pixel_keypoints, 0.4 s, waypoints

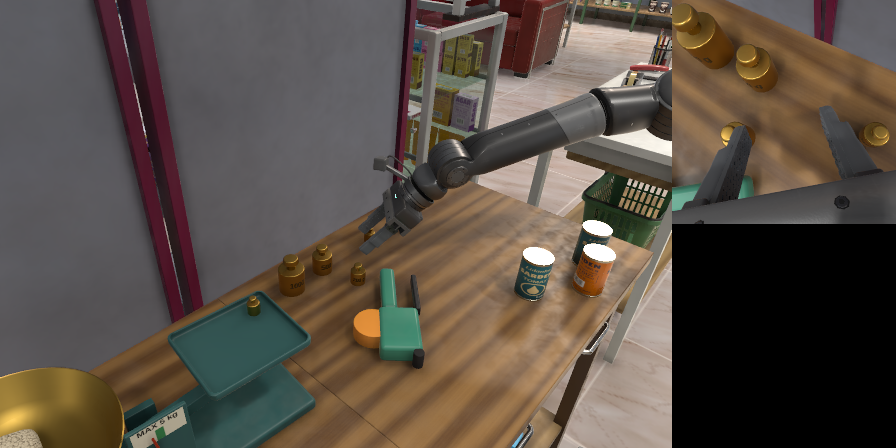R 61 27 1020, -67 61 41, 1 -55 84, 63. Camera 650, 0 -84 -55

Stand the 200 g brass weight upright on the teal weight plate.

R571501466529580462526536474
